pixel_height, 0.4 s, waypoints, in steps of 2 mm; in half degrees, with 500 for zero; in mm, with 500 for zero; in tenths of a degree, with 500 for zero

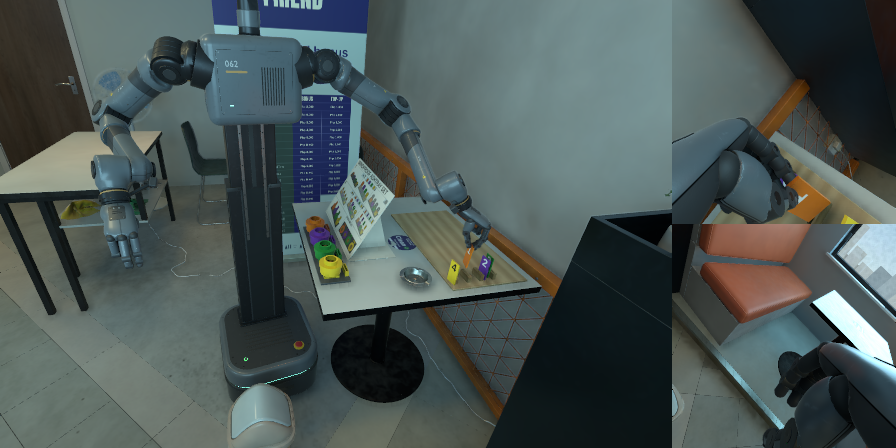R -479 502 710, -2 100 0, 45 1 -89, 34, tips 17 22 123, 26 72 125, 6 72 124, -13 40 67. L 478 574 956, 0 100 0, -99 0 15, 0, tips 17 -39 123, 24 -55 125, 6 -54 125, -13 -42 56. Base. Camera 1484, 2 48 88, 100 -5 0

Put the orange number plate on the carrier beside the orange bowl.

R134256491500500500501t500500500i500500500r500500500 L465230478499511499500t501491497i500505498m500504498r500500500 B500500500
